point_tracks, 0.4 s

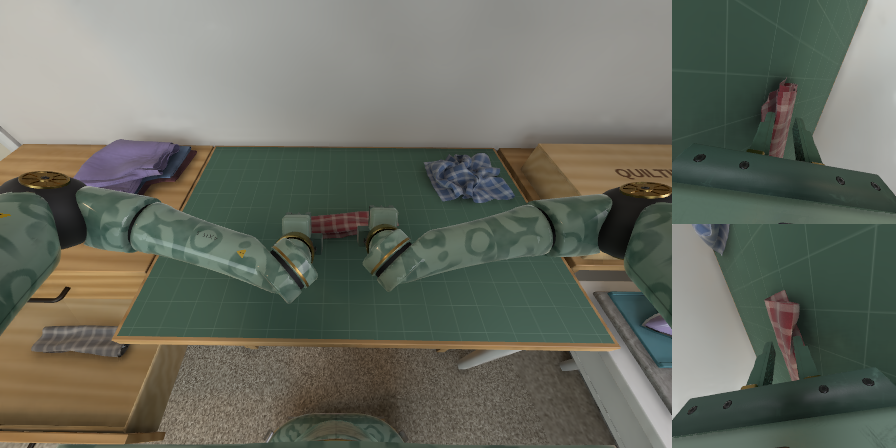R 87 -3 568, 1 -27 96, -1 96 27, 26. L -70 12 560, 1 -26 96, 1 -96 -26, 26. Base. Head 0 52. Camera 1281, 0 -62 -78
0: (382.6, 239.4, 0.453)
1: (373.8, 211.9, 0.562)
2: (372.8, 231.6, 0.575)
10: (295.1, 247.4, 0.444)
11: (303.6, 218.2, 0.554)
12: (304.1, 238.0, 0.566)
base: (0.000, 0.000, 0.000)
head: (0.002, 0.901)

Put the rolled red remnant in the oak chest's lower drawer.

0: (384.9, 230.6, 0.433)
1: (374.7, 211.1, 0.549)
2: (374.1, 233.8, 0.555)
10: (293.0, 238.7, 0.423)
11: (302.7, 217.6, 0.539)
12: (302.8, 240.6, 0.545)
head: (0.002, 0.902)
